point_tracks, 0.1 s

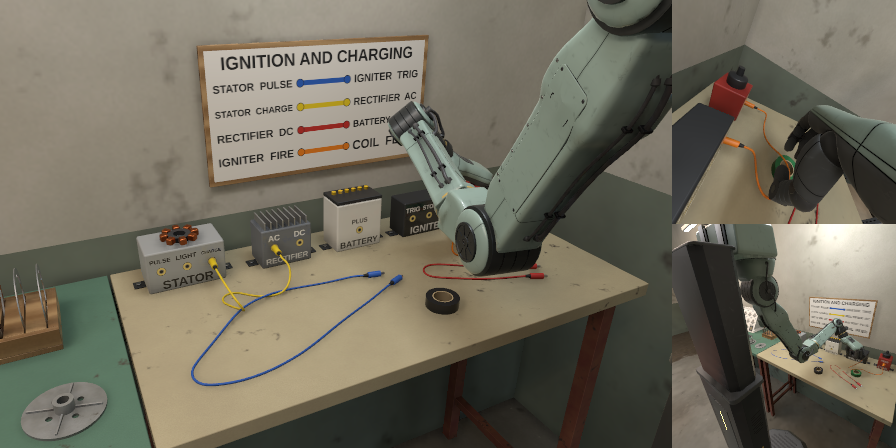R 278 -21 1194, 9 86 50, 97 -18 14, 15, tips 22 33 129, 23 81 130, 8 53 90, -13 48 79. Base. Camera 562, 1 -91 -42
0: (465.1, 162.4, 1.135)
1: (455.8, 214.8, 1.192)
2: (471.0, 211.9, 1.197)
3: (0.022, 0.033, 0.129)
4: (0.023, 0.081, 0.130)
5: (0.008, 0.053, 0.090)
6: (-0.013, 0.048, 0.079)
base: (0.000, 0.000, 0.000)

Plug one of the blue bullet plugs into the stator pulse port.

0: (449.6, 169.3, 1.097)
1: (439.6, 223.3, 1.153)
2: (455.7, 221.0, 1.157)
4: (0.022, 0.081, 0.131)
